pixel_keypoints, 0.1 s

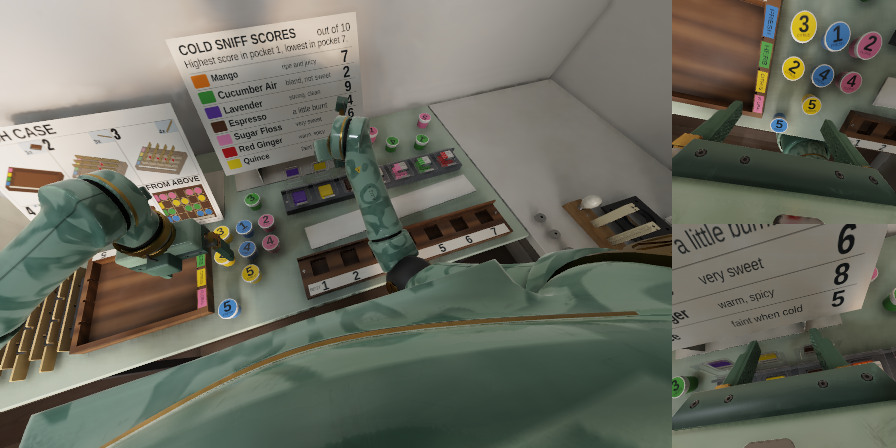R -13 -200 623, -20 -19 96, 95 -27 14, 69. L -274 78 446, 0 46 89, 95 -27 14, 110. Base. Camera 573, 0 -46 -89

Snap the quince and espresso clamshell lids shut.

R508397488482410490512399490 L319521500 B500500500
